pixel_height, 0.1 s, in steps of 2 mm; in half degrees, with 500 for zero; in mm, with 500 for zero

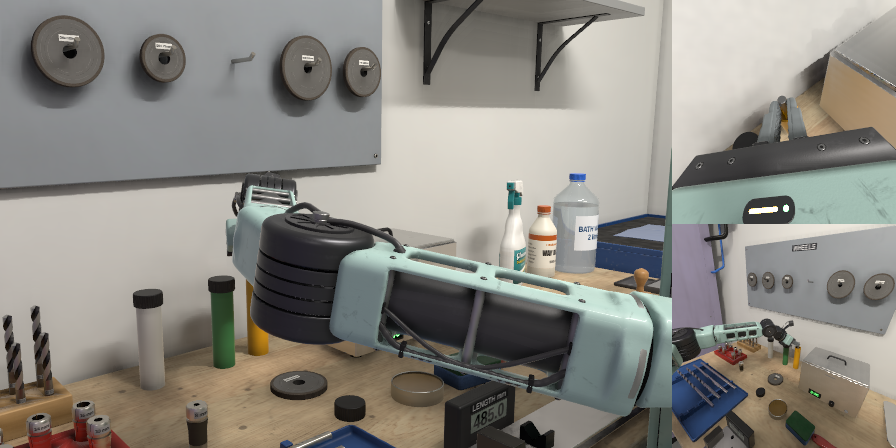R -139 233 1054, -19 55 81, 98 0 22, 11. Camera 1311, 0 16 99, 100 0 0

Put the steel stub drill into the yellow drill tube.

R257262534500500500515
